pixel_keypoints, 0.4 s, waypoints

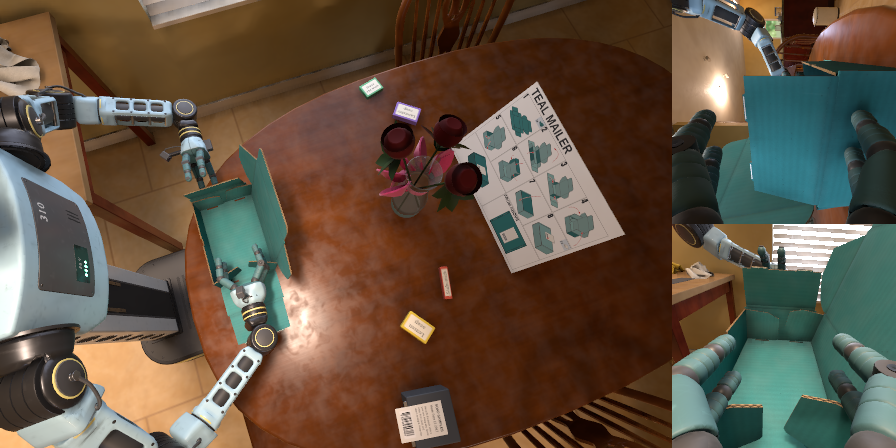R -252 89 989, -34 -87 36, 94 -35 4, 82, tips 19 -49 131, 19 49 131, -19 50 131, -19 -49 131. L -355 -107 1018, 33 91 -25, -1 27 96, 112, tips 19 65 131, 19 -66 131, -19 -67 131, -19 66 131. Base. Camera 1825, 1 -27 -96

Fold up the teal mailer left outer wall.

R415616507389559505418544505t500511500i500489500m500488500r500514501 L358384505375452496362429515t499488500i500512500m500512500r500488501 B500500500
